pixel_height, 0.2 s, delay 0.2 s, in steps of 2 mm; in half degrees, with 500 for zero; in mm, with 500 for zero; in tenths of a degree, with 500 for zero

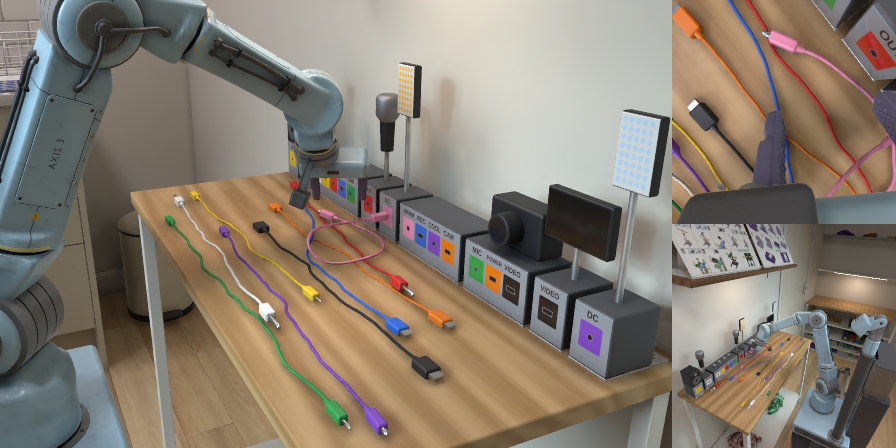R -28 337 1088, 3 85 52, 100 0 -6, 63. Base. Camera 1211, 0 34 94, 100 1 0

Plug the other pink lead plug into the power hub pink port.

R307189436501448500500 B500500500
